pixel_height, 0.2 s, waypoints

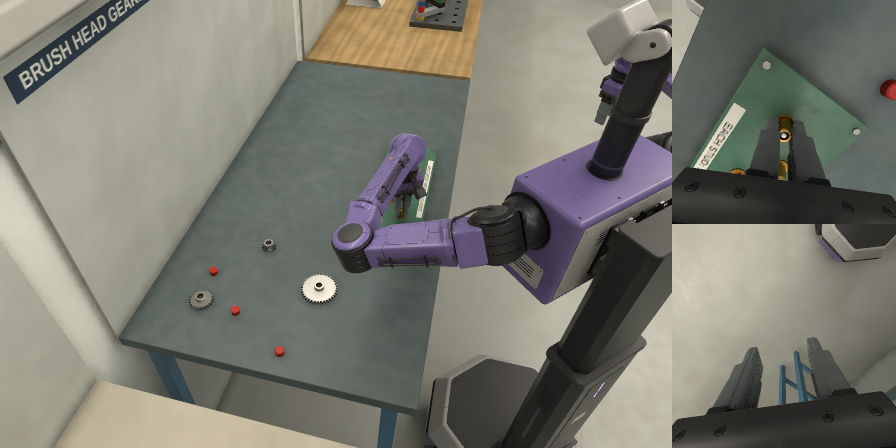R 798 882 1319, 0 100 0, -82 0 -57, 50. L 170 1010 1060, 0 100 0, -98 0 -18, 15. Base. Camera 1063, -1 71 70, 100 1 0

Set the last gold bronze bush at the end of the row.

R605115181 L400210047500500500485 B500500500
